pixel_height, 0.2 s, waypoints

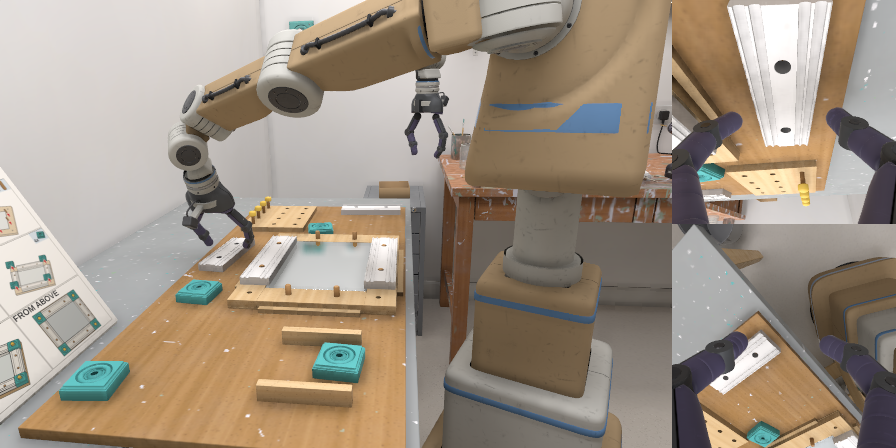R 230 203 1243, 0 100 0, 66 0 -75, 57, tips 0 -37 146, 0 36 147. L -233 323 915, 10 90 42, -97 0 24, 66, tips 0 42 146, 0 -41 146. Base. Camera 374, -1 30 95, 100 3 0

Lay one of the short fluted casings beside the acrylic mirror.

R425150171500500500500t500500500i500500500 L227247035500500500501t500500500i500500500
